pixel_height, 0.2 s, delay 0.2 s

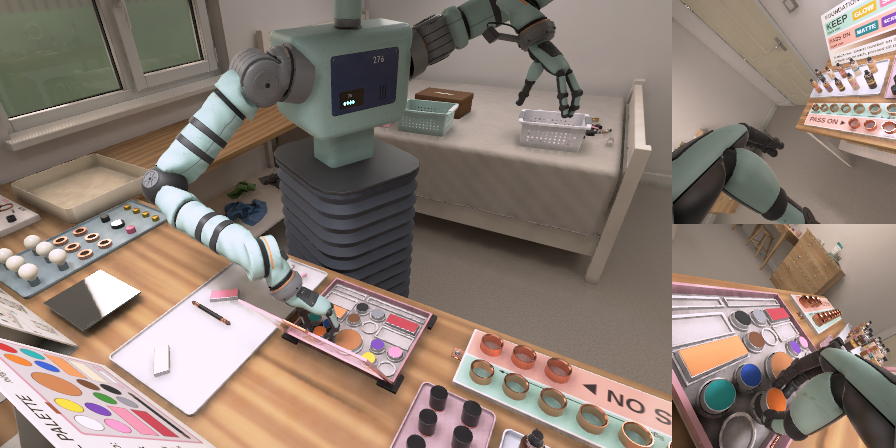R -61 612 565, 0 100 0, 96 0 -29, 22, tips 13 23 104, 20 57 105, 6 57 105. L 388 232 762, 0 100 0, -52 0 85, 81, tips 13 10 103, 18 -89 104, 3 -90 105. Base. Camera 642, -2 53 84, 100 4 0

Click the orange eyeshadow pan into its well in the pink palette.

R318332023500500500499t500499500i500501500m500501500 L542105411 B500500500
